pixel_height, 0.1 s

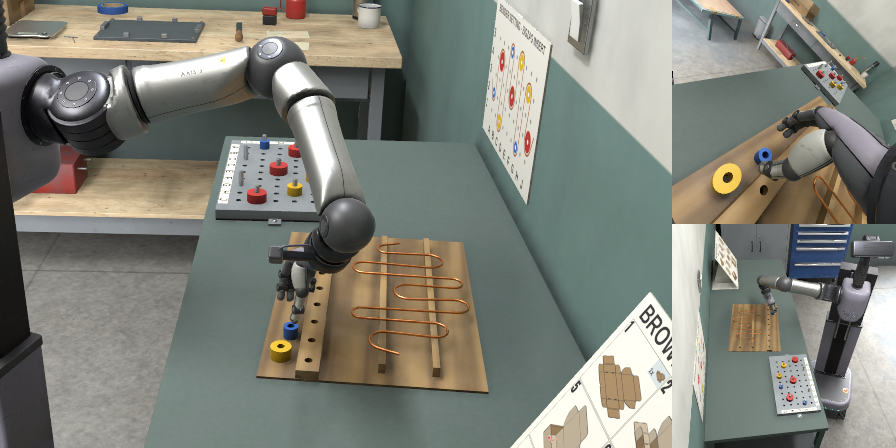R -40 632 1053, -21 98 -5, -25 -1 97, 47, tips 13 9 104, 20 69 106, 6 69 105, -8 33 56. Base. Camera 689, 2 43 90, 100 -4 0

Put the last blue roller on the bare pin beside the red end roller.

R290313042500500500501t501500500i500500500m500500500r500500500 B500500500
